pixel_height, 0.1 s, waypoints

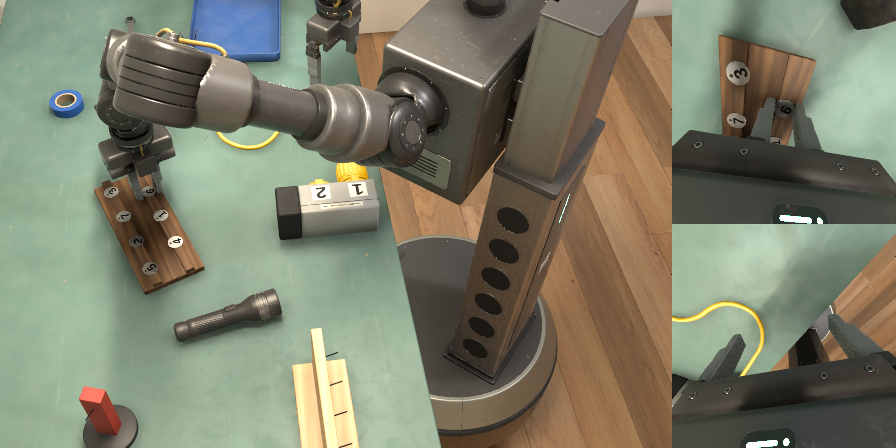R 3 960 1164, 0 100 0, 57 0 82, 110. L -320 1015 893, 0 100 0, 87 0 50, 24. Base. Camera 1044, 1 78 63, 100 -1 0

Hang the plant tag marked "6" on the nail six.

R333063084 L146184039500499500498 B500500499
